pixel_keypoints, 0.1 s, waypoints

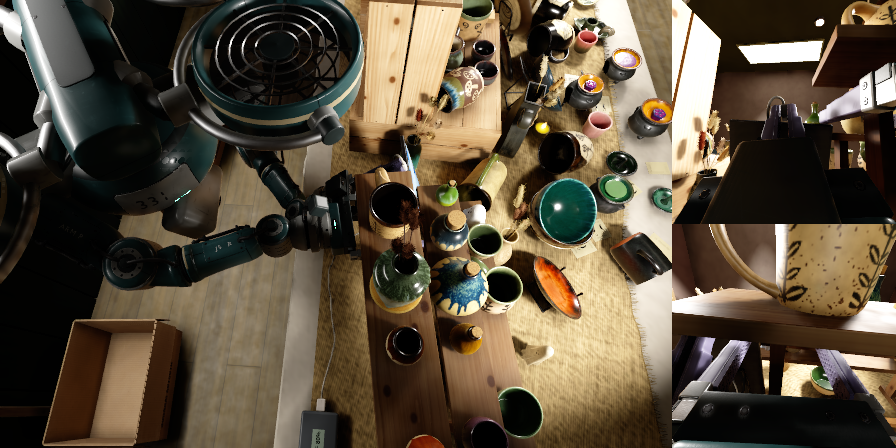R 125 -6 689, 99 -12 3, 12 91 -40, 80. L 109 -98 730, 78 -35 -52, 3 85 -52, 9. Camera 863, -3 -41 -91

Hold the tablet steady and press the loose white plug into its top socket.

R503505500567455502579535501 L507455502561423504559408501
